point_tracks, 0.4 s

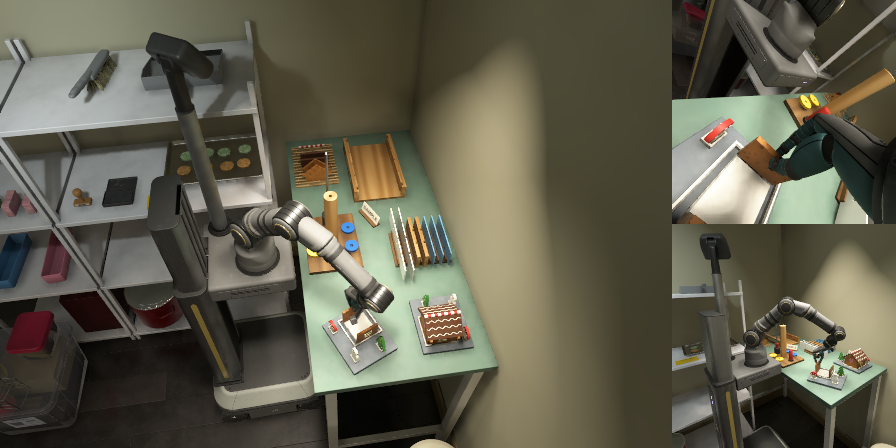R 52 257 1494, 1 65 76, -52 -65 56, 0, tips 13 31 105, 14 47 106, 5 38 54. Base. Camera 2243, -1 -64 -77
0: (352.7, 284.7, 1.403)
1: (353.6, 308.3, 1.489)
2: (350.2, 303.5, 1.500)
3: (0.013, 0.031, 0.105)
4: (0.014, 0.047, 0.106)
5: (0.005, 0.038, 0.054)
base: (0.000, 0.000, 0.000)

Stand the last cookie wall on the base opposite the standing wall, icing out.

0: (353.7, 286.1, 1.404)
1: (353.8, 308.5, 1.493)
2: (350.4, 303.6, 1.504)
3: (0.014, 0.038, 0.102)
4: (0.015, 0.039, 0.103)
5: (0.005, 0.037, 0.055)
